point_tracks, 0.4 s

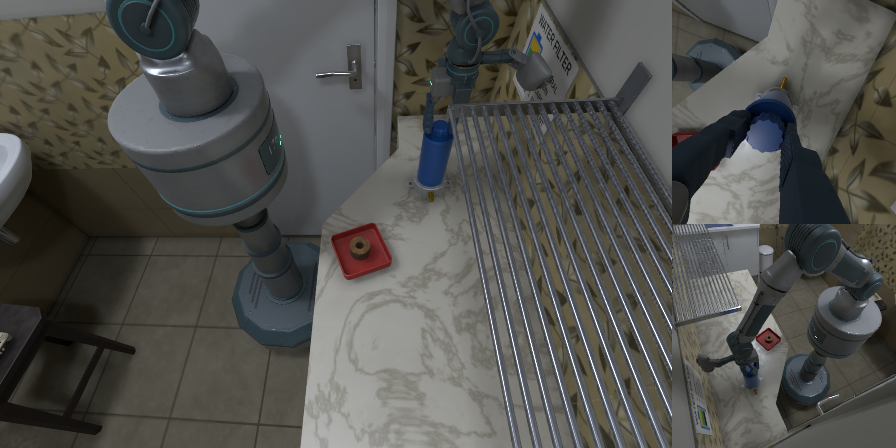R 278 -240 833, 9 55 83, 100 -4 -9, 42. Camera 798, -10 -56 -83
0: (458.1, 81.9, 0.733)
1: (435.1, 126.3, 0.835)
2: (460.9, 124.6, 0.830)

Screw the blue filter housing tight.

0: (456.8, 86.1, 0.726)
1: (437.9, 125.7, 0.837)
2: (456.9, 134.1, 0.814)
